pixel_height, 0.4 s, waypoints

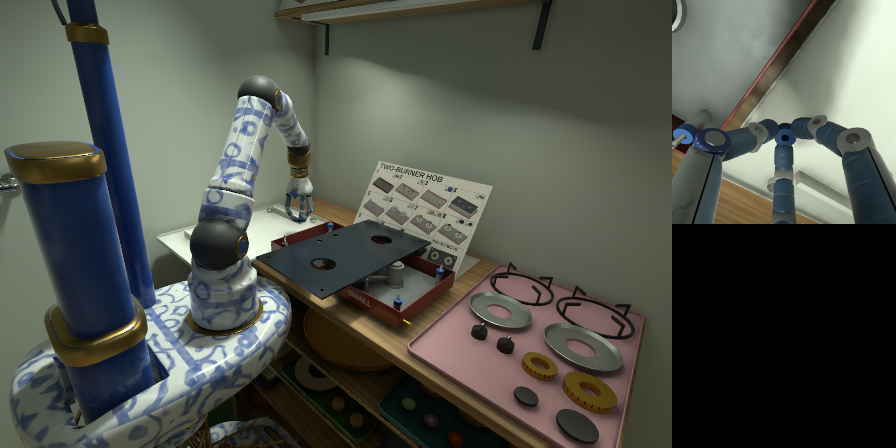R -107 440 1106, 2 100 2, -81 1 59, 15, tips 0 -14 146, 14 8 146, -14 8 147. Base. Camera 527, 2 38 92, 100 -4 0

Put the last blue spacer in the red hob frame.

R286221120499543501485t500504498i494497497m508496497
